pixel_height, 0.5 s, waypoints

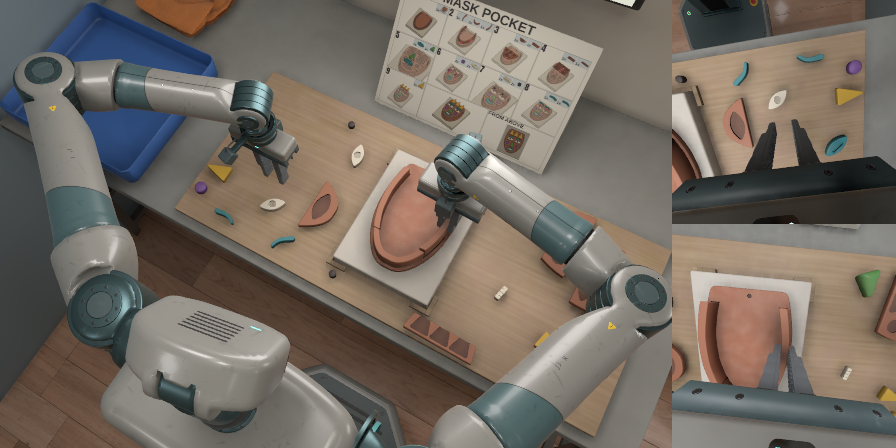R 135 1184 503, -1 100 0, 83 0 -55, 13. L -221 1177 628, 0 100 0, -86 0 51, 28. Base. Camera 1264, -7 92 39, 100 8 0

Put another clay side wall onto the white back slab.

R446223073500500500495 L275173087 B500500500
